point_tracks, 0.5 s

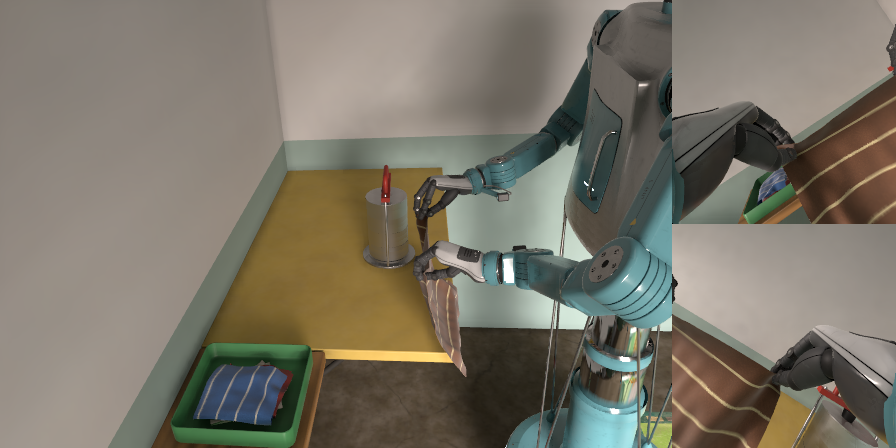R 206 -22 1335, -59 80 13, -79 -54 -28, 0, tips 14 42 125, 23 49 125, 4 48 126. L 180 102 1132, -51 49 71, 78 61 14, 0, tips 17 -41 123, 22 -55 125, 4 -52 124. Base. Camera 865, -8 -87 -48
0: (451.7, 173.2, 1.320)
1: (424.0, 216.0, 1.338)
2: (417.8, 211.5, 1.332)
3: (0.014, 0.042, 0.125)
4: (0.023, 0.049, 0.125)
5: (0.004, 0.048, 0.126)
10: (463.7, 246.1, 1.047)
11: (427.4, 276.0, 1.133)
12: (420.0, 270.1, 1.130)
13: (0.017, -0.041, 0.123)
14: (0.022, -0.055, 0.125)
15: (0.004, -0.052, 0.124)
base: (0.000, 0.000, 0.000)

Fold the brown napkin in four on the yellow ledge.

0: (436.4, 187.7, 1.343)
1: (409.4, 229.5, 1.361)
2: (403.2, 225.1, 1.356)
3: (0.017, 0.060, 0.118)
4: (0.020, 0.038, 0.121)
5: (0.004, 0.043, 0.123)
10: (445.3, 262.2, 1.069)
11: (411.0, 290.5, 1.155)
12: (403.7, 284.7, 1.152)
13: (0.017, -0.052, 0.119)
14: (0.020, -0.046, 0.122)
15: (0.004, -0.050, 0.123)
